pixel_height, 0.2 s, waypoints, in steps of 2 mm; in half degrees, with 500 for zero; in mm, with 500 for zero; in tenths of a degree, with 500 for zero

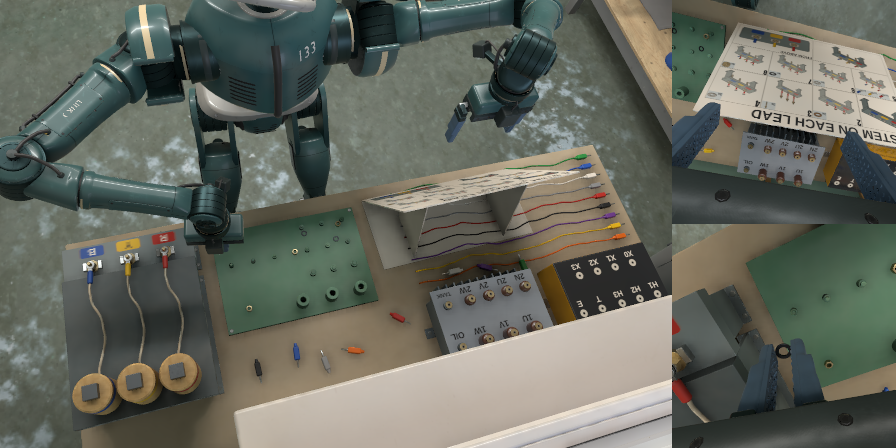R -127 1070 385, 1 100 1, 100 -1 8, 14. L 366 805 543, 0 100 0, 97 0 25, 110. Base. Camera 1987, 11 92 38, 99 -11 0

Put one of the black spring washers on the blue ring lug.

R192247464499500501496 L479129591 B500500500
